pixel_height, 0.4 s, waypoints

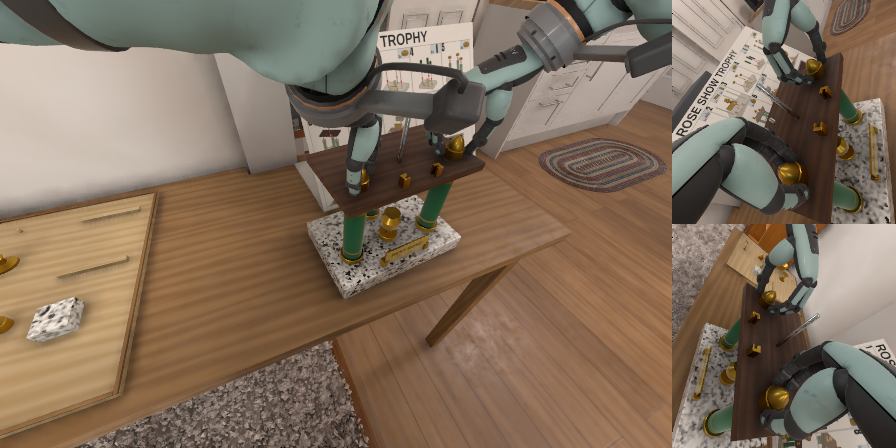R 160 177 302, 1 100 1, -98 0 18, 24, tips 11 20 104, 20 57 105, 5 56 105. L 26 177 235, 0 100 0, -29 0 -96, 23, tips 13 -21 104, 20 -56 105, 5 -57 105. Base. Head 0 21. Camera 367, 0 74 67, 100 0 0

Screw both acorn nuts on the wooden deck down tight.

R454146190500532500480t503525491i499489496m500488495 L358177189500528500477t503471488i498514496m499514495 B500500500
